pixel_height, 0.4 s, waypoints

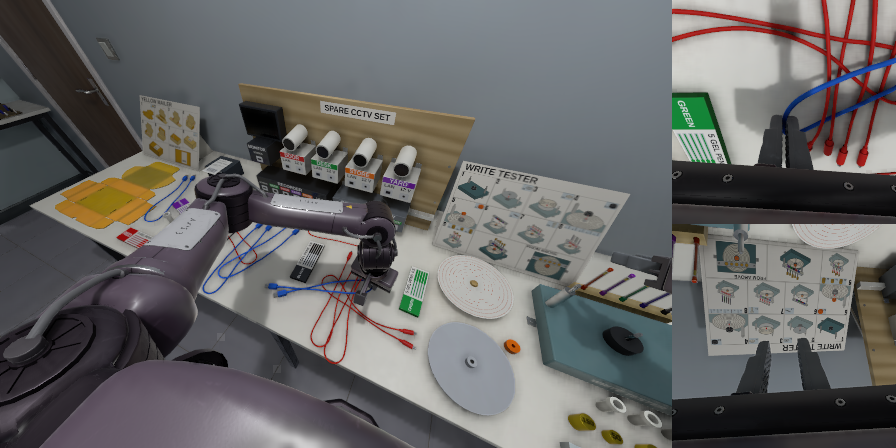R 526 337 232, 13 61 78, -99 0 16, 26. L 106 600 329, 11 98 17, -85 0 53, 3. Base. Head 24 46. Camera 653, 0 72 69, 100 0 0

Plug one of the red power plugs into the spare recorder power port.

R632259316 L380270055501479500497 B500500500
